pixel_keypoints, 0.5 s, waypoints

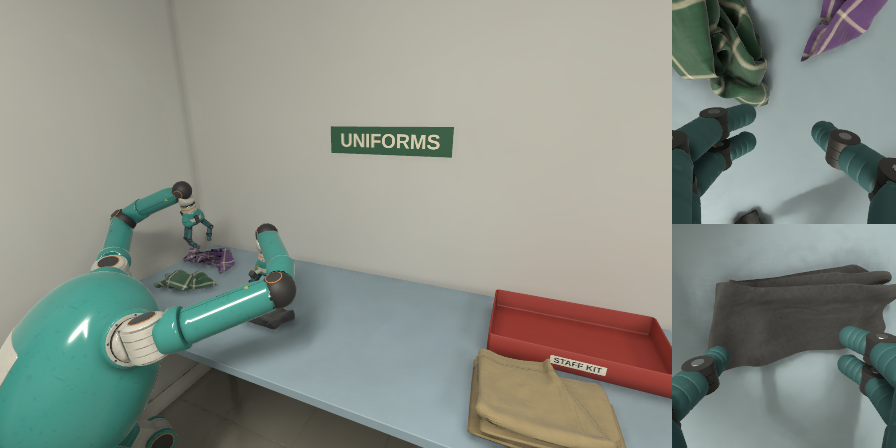R -239 252 1287, -6 93 36, -88 -21 42, 80, tips 0 -49 146, 12 48 147, -12 48 147. L -552 70 1522, 14 84 52, 66 -47 58, 40, tips 0 29 146, 12 -28 147, -12 -28 147. Base. Camera 735, -3 -95 -32

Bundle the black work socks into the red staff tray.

R424575525439625518414615523t500500500i500500500m500500500 L357487500372519497361528502t500501500i500500500m500499500 B500500500
